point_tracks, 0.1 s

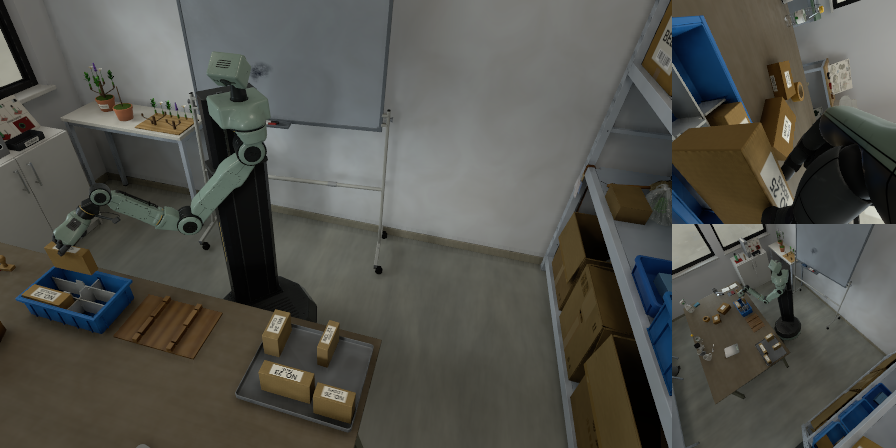R -1030 93 1615, -60 51 62, -27 60 -75, 20, tips 19 28 149, 20 81 150, 8 54 76, -14 51 67. Base. Camera 1334, 2 -79 -62
0: (72.9, 231.7, 1.541)
1: (70.2, 243.9, 1.630)
2: (62.3, 250.7, 1.600)
3: (0.019, 0.028, 0.149)
4: (0.020, 0.081, 0.150)
5: (0.008, 0.054, 0.076)
6: (-0.014, 0.051, 0.067)
base: (0.000, 0.000, 0.000)

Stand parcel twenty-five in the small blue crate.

0: (67.9, 232.5, 1.554)
1: (63.9, 245.6, 1.638)
2: (58.9, 249.8, 1.618)
3: (0.020, 0.043, 0.145)
4: (0.022, 0.067, 0.147)
